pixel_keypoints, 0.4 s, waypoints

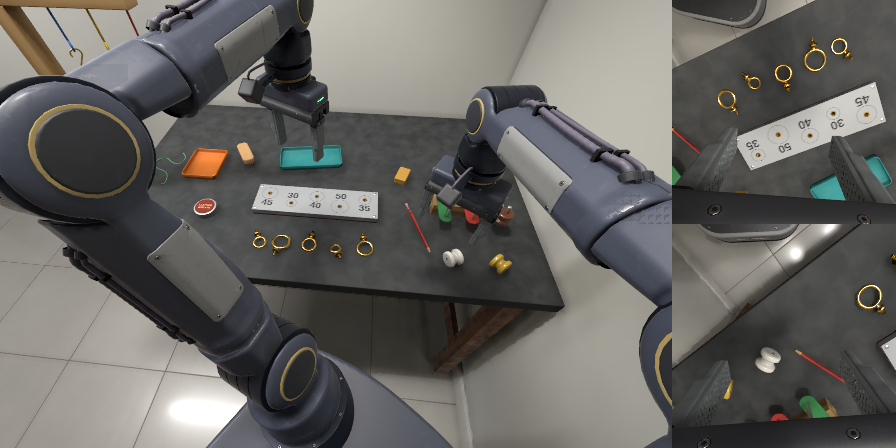R 207 -1 552, 0 60 80, -79 -49 36, 90. L -68 -145 557, 2 62 78, -83 -43 36, 76. Camera 650, 0 -62 -78

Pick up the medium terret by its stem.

R549440632550498652528484596 L425292571430380537454382584
